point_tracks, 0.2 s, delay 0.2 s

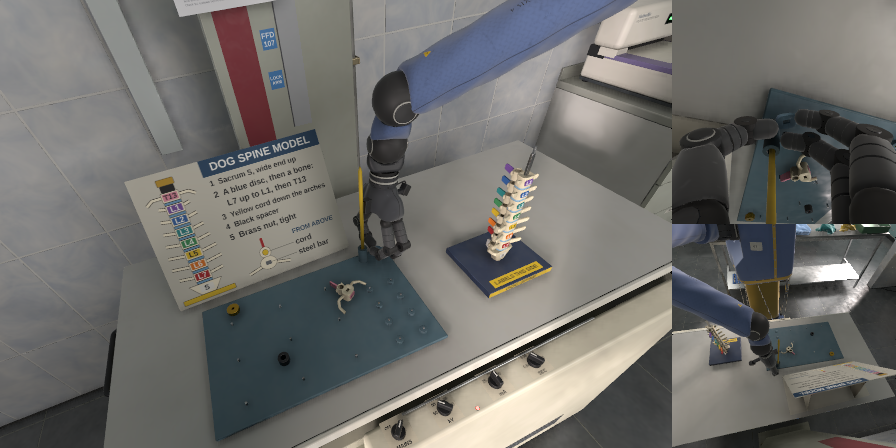R 96 63 790, -1 83 56, 57 46 -68, 10, tips 0 -18 158, 15 22 161, -15 7 158. Base. Camera 616, -9 -74 -67
0: (379.7, 206.2, 0.723)
1: (371.2, 246.2, 0.800)
2: (379.5, 252.8, 0.779)
3: (0.000, -0.018, 0.158)
4: (0.015, 0.022, 0.161)
5: (-0.015, 0.007, 0.158)
base: (0.000, 0.000, 0.000)

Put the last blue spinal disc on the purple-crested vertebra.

0: (379.7, 199.6, 0.712)
1: (372.5, 241.9, 0.786)
2: (378.0, 246.2, 0.772)
3: (0.000, -0.016, 0.157)
4: (0.015, 0.015, 0.158)
5: (-0.015, 0.008, 0.159)
